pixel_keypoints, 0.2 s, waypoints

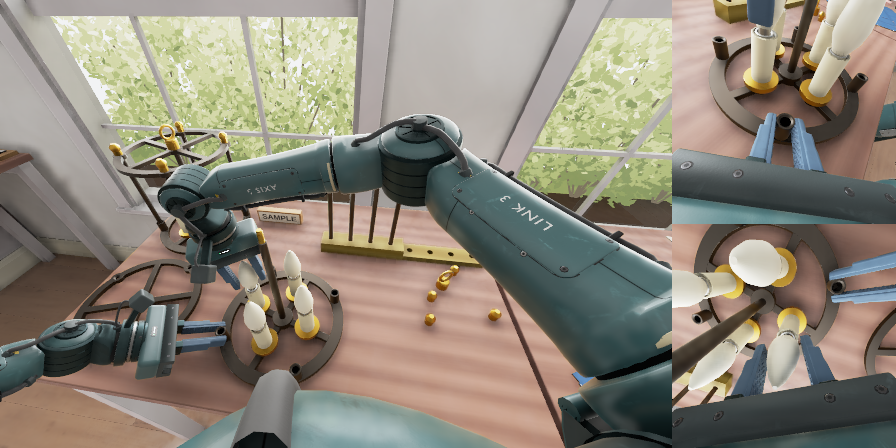R -172 105 485, 13 71 69, -93 34 -17, 40. L -233 217 490, 80 16 57, 38 61 -70, 20. Base. Camera 518, 0 -75 -66

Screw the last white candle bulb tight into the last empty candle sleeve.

R385512515424578482401578519 L307672500383674505382650496 B500500500
